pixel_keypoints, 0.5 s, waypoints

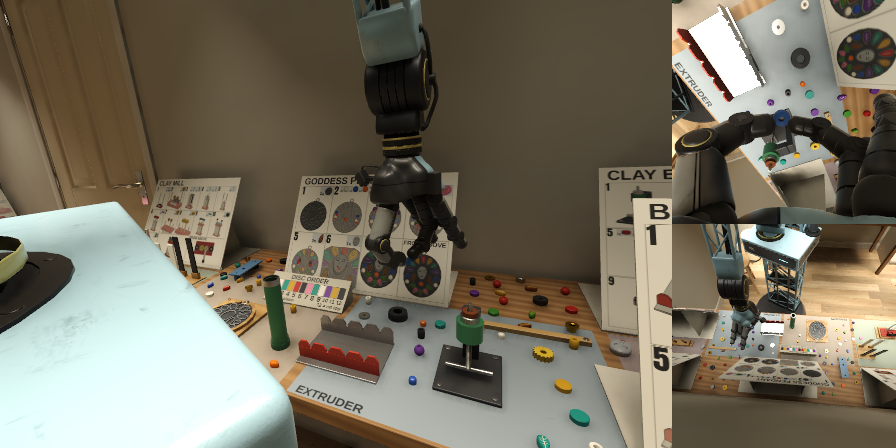R 122 61 537, 11 95 28, 78 -26 57, 13, tips 0 -22 158, 30 111 168, 0 15 160, -30 113 166. Camera 1141, -8 -96 -26

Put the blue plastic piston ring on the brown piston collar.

R622448310620575322622566323t500502499i500500500m500497498r500504496
